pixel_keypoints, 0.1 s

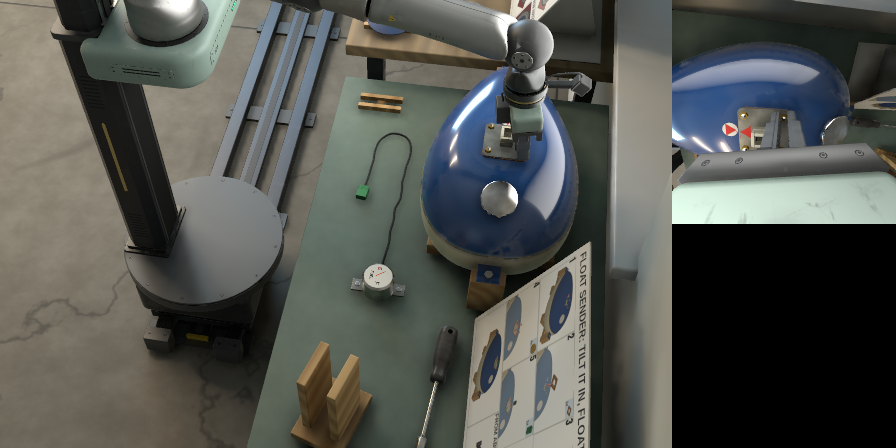R 314 -126 1554, 12 64 76, -3 77 -64, 10. Camera 1399, -4 -60 -80

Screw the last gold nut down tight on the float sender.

R686310500686380499682396502
